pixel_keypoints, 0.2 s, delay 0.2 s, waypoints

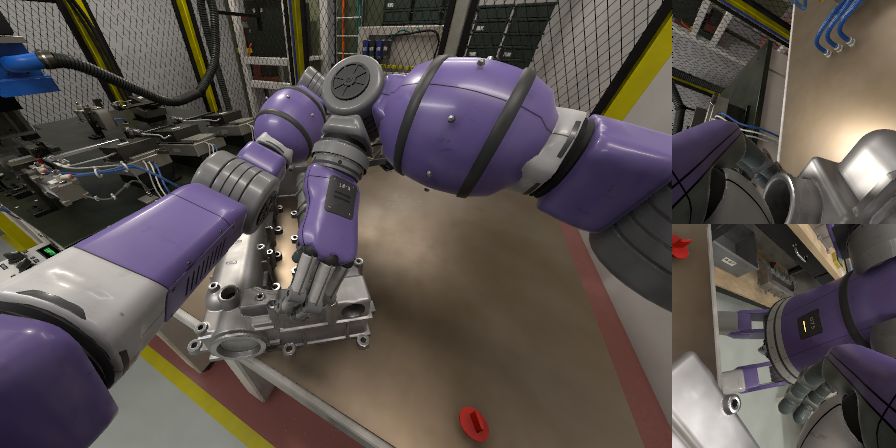R -43 70 290, -52 70 49, 19 65 -73, 64, tips 15 7 124, 21 86 126, 4 87 125, -12 87 121. L -129 -188 660, -42 75 51, 17 62 -77, 88, tips 15 6 124, 21 -96 127, 4 -100 126, -12 -100 121. Base. Head 26 39. Camera 1278, 0 -78 -63

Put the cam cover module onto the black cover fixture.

R484509552446566547446646570t500500500i500500500m500500500r500500500 L461348514451420525450399513t500500500i500496498m500500500r500499500 B500500500
